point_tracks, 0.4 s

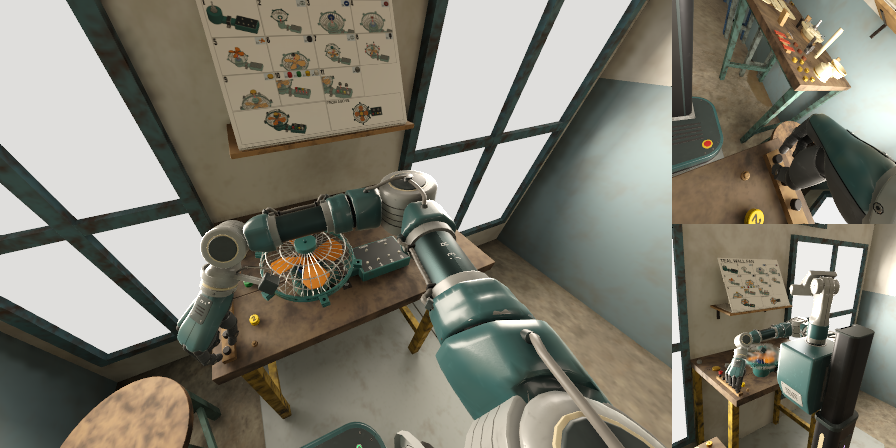R -219 244 440, 1 75 66, -48 58 -65, 8, tips 15 31 125, 15 64 126, 6 44 74, -10 40 66, -22 39 60. Base. Head -21 43. Camera 502, -2 -75 -66
0: (198.4, 318.5, 0.361)
1: (229.3, 340.4, 0.450)
2: (217.9, 353.8, 0.431)
3: (0.015, 0.031, 0.125)
4: (0.015, 0.064, 0.126)
5: (0.006, 0.044, 0.074)
6: (-0.010, 0.040, 0.066)
7: (-0.022, 0.039, 0.060)
base: (0.000, 0.000, 0.000)
head: (-0.364, 0.759)

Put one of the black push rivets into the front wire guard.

0: (199.3, 319.1, 0.362)
1: (228.5, 342.5, 0.449)
2: (220.1, 352.4, 0.435)
3: (0.015, 0.037, 0.125)
4: (0.016, 0.056, 0.126)
7: (-0.021, 0.039, 0.059)
